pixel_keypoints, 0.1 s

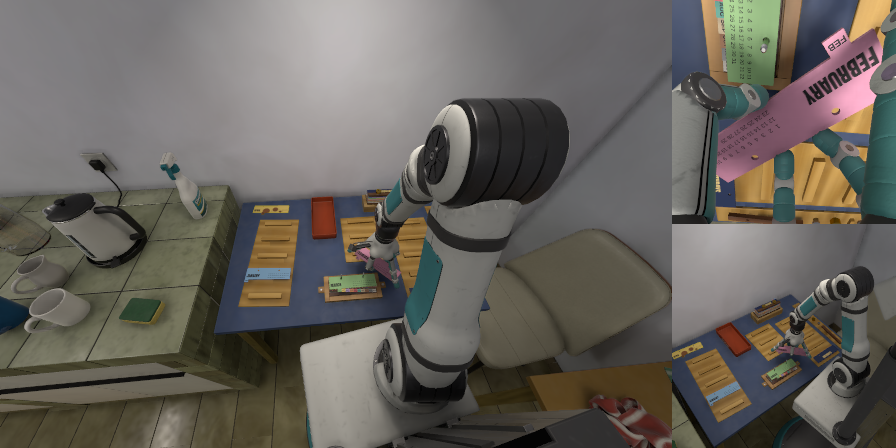R 148 132 841, 0 63 78, 68 -58 46, 50, tips 0 -33 147, 102 -33 139, 19 26 147, -19 27 146, -99 -32 141. Base. Camera 844, 0 -64 -77

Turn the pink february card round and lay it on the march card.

R539530490531568492537550490t500505498i501499499m499496499r501497499l495498496
